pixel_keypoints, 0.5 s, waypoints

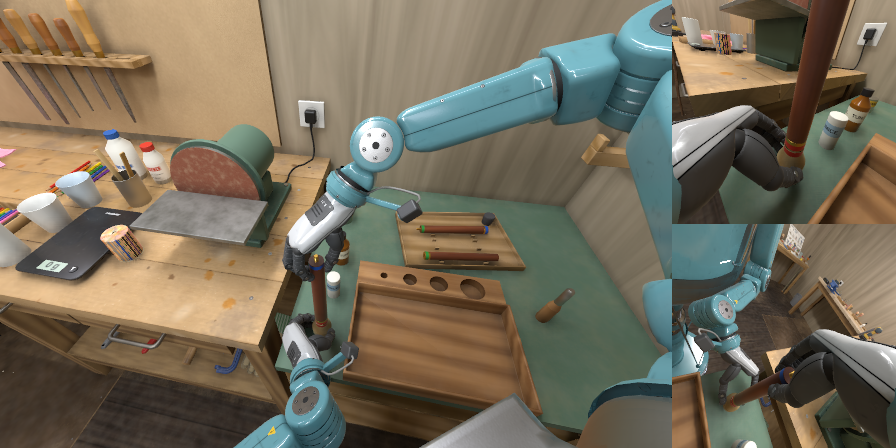R -30 76 449, 1 72 70, -91 30 -29, 17, tips 16 30 124, 21 62 125, 4 63 125. L -36 224 589, 39 4 92, 86 36 -37, 33, tips 15 -20 124, 21 -68 125, 4 -69 125. Base. Head -22 44. Camera 599, 0 -72 -69

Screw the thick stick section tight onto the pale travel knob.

R475485504486564491473566513t503521493i499487495m500494498 L453683503490659508476645498t500471491i499519494m501509497 B500500500
